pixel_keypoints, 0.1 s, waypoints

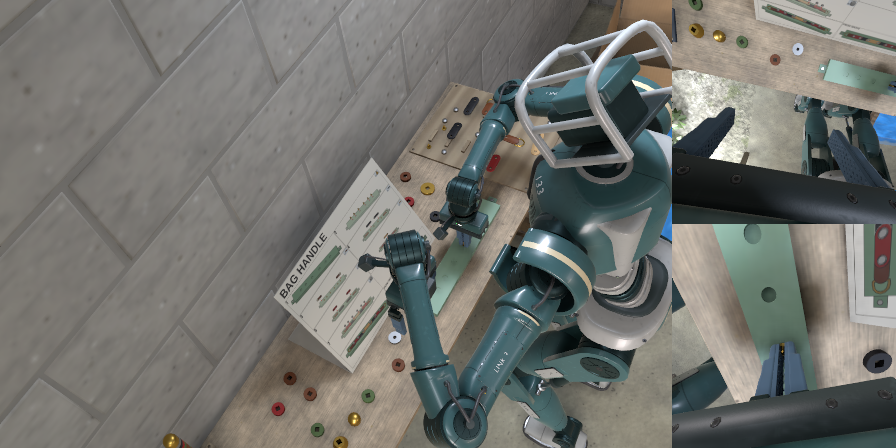R 328 43 1712, 18 56 81, -83 -35 43, 4. L 159 160 1334, 19 55 81, 53 -75 39, 110. Base. Camera 1493, -19 -55 -81

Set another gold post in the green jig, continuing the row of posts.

R625484502633528500621521503 L572574500 B500500500
